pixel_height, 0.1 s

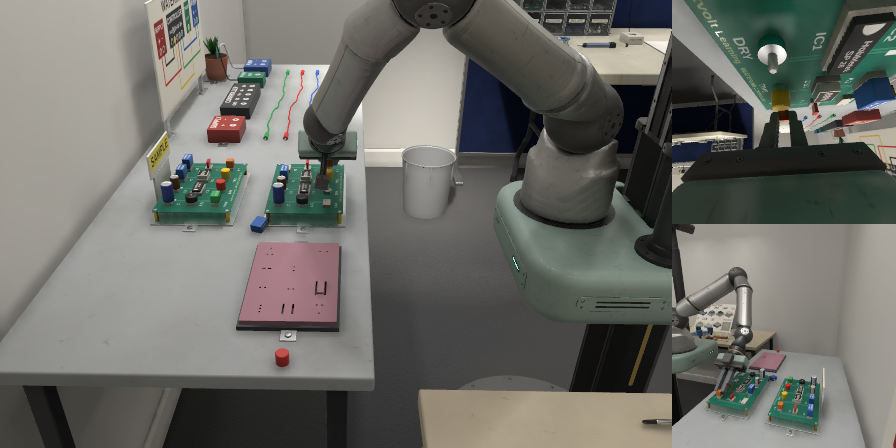R -15 502 1136, 2 65 76, -100 0 2, 14. Base. Camera 559, 0 50 87, 100 0 0

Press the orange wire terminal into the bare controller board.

R328159056500500500486 B500500500
